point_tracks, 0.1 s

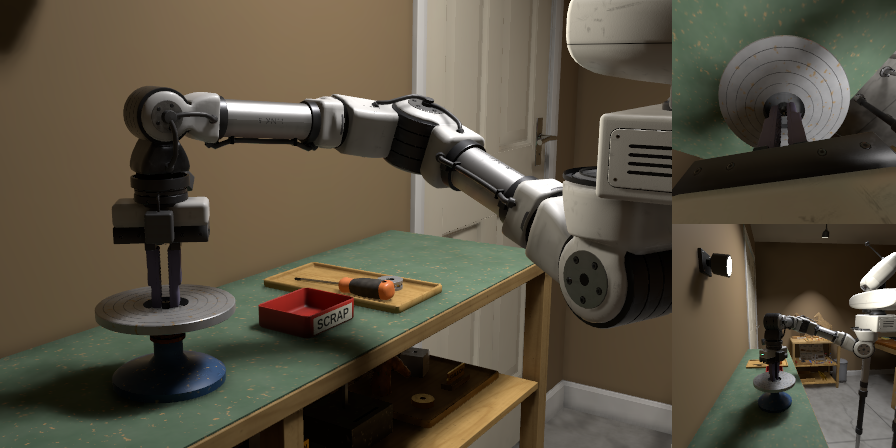R -210 90 1008, 0 98 21, 99 -2 10, 10. Base. Camera 405, -1 -98 -21
0: (160.3, 200.0, 0.983)
1: (152.4, 296.1, 1.006)
2: (177.2, 295.3, 1.009)
base: (0.000, 0.000, 0.000)

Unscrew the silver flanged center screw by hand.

0: (160.4, 199.2, 0.983)
1: (154.4, 296.8, 1.000)
2: (175.2, 293.1, 1.015)
